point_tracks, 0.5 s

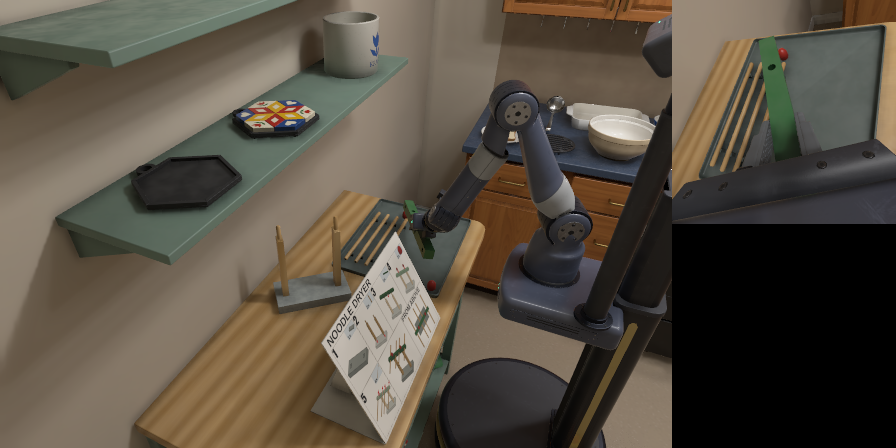R 266 10 1499, -12 14 98, 99 8 11, 30. Base. Camera 1865, -2 -81 -58
0: (431.1, 220.9, 1.381)
1: (411.3, 225.7, 1.496)
2: (426.5, 226.9, 1.502)
base: (0.000, 0.000, 0.000)

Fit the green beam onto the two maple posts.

0: (427.7, 205.0, 1.329)
1: (397.6, 214.0, 1.423)
2: (407.9, 214.6, 1.441)
